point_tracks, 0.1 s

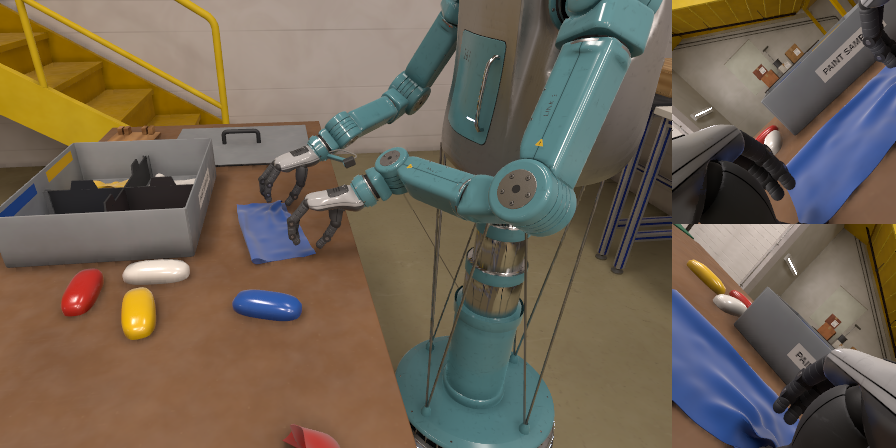R -135 -61 1111, -35 88 32, -86 -16 -48, 35, tips 16 22 124, 21 72 125, 4 71 125. L -54 30 939, -37 84 39, 92 26 30, 34, tips 15 -22 124, 21 -71 125, 4 -71 125. Base. Camera 510, 0 -88 -48
0: (294.2, 150.2, 1.072)
1: (288.4, 199.4, 1.124)
2: (267.2, 195.0, 1.097)
3: (0.016, 0.022, 0.124)
4: (0.021, 0.072, 0.125)
5: (0.004, 0.071, 0.125)
10: (329.6, 185.7, 0.892)
11: (320.4, 241.3, 0.947)
12: (295.2, 234.5, 0.931)
13: (0.015, -0.022, 0.124)
14: (0.021, -0.071, 0.125)
15: (0.004, -0.071, 0.125)
base: (0.000, 0.000, 0.000)

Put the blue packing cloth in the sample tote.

0: (294.1, 148.9, 1.070)
1: (288.9, 198.2, 1.123)
2: (267.1, 193.9, 1.095)
3: (0.016, 0.020, 0.125)
4: (0.021, 0.073, 0.125)
5: (0.004, 0.073, 0.125)
10: (329.7, 185.1, 0.891)
11: (320.7, 240.8, 0.947)
12: (295.4, 234.1, 0.931)
15: (0.004, -0.072, 0.125)
